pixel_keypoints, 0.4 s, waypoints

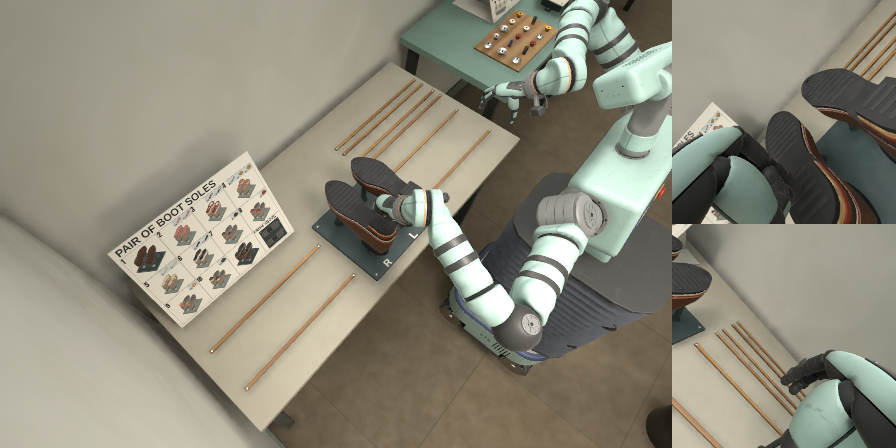R 421 -291 1104, 1 47 88, -75 -58 32, 71, tips 12 -3 104, 18 81 105, 3 81 105. L 124 -15 1053, 1 47 88, 74 59 -32, 0, tips 18 -37 67, 14 -41 105, 5 -36 63. Base. Camera 1158, -1 -47 -88

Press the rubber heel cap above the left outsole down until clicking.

R674281501673346501643320501t500500500i500499500m500500500 L552451500550493500544486500t500499500i500500500m500500500 B500500500
